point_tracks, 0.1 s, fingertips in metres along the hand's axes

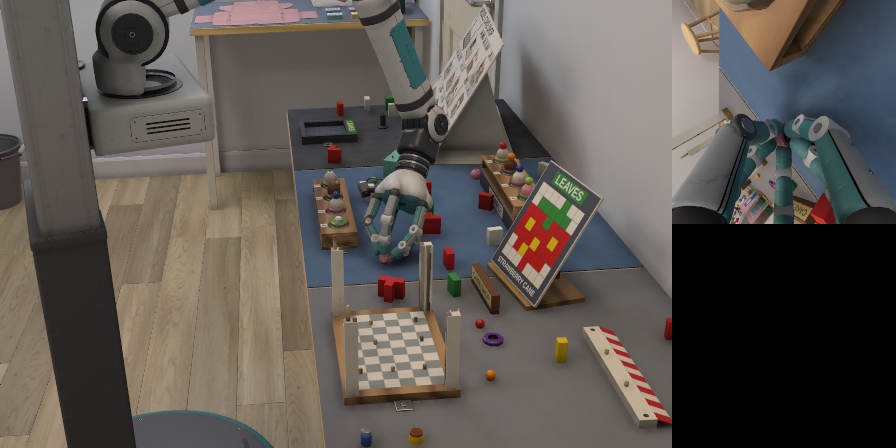R 93 46 1635, -29 91 -29, 96 27 -11, 16, tips 0 -17 147, 14 -5 147, 8 12 147, -10 13 147, -15 -5 147. Base. Camera 756, -3 -91 -42
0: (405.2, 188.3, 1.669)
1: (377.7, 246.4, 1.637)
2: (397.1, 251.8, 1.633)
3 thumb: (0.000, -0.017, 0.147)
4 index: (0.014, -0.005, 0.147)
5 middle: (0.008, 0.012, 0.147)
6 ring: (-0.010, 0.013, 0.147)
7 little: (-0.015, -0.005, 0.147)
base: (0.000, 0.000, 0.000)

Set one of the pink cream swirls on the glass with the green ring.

0: (404.7, 188.3, 1.667)
1: (381.3, 247.9, 1.635)
2: (392.8, 251.0, 1.633)
3 thumb: (0.000, -0.013, 0.146)
4 index: (0.013, -0.004, 0.146)
5 middle: (0.007, 0.011, 0.146)
6 ring: (-0.008, 0.009, 0.145)
7 little: (-0.012, -0.004, 0.145)
